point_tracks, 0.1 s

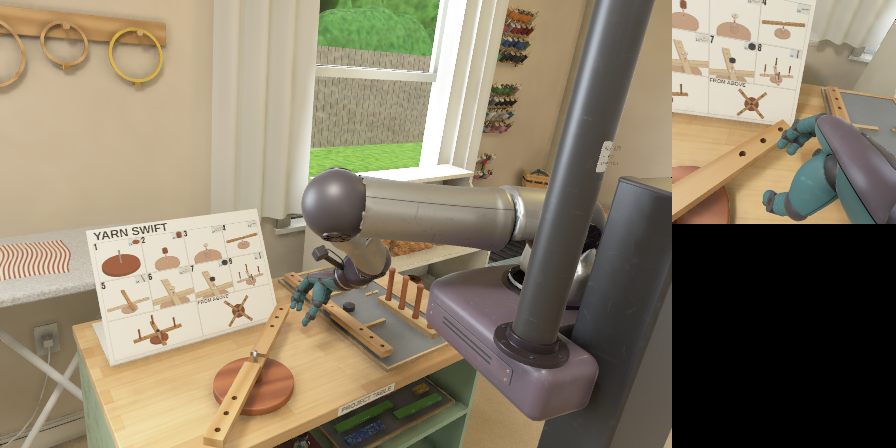R -79 204 1112, -50 86 15, -36 -36 86, 53, tips 15 13 124, 24 80 125, 6 81 125, -10 40 66, -22 39 59. Camera 1479, 9 -93 -35
0: (326.3, 267.6, 1.095)
1: (305.5, 319.6, 1.081)
2: (296.1, 303.4, 1.144)
3: (0.015, 0.013, 0.124)
4: (0.024, 0.080, 0.125)
5: (0.006, 0.081, 0.125)
6: (-0.010, 0.040, 0.066)
7: (-0.022, 0.039, 0.059)

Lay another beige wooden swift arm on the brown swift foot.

0: (333.8, 269.0, 1.104)
1: (309.4, 318.2, 1.099)
2: (306.3, 301.9, 1.166)
3: (0.015, 0.012, 0.124)
7: (-0.021, 0.038, 0.059)
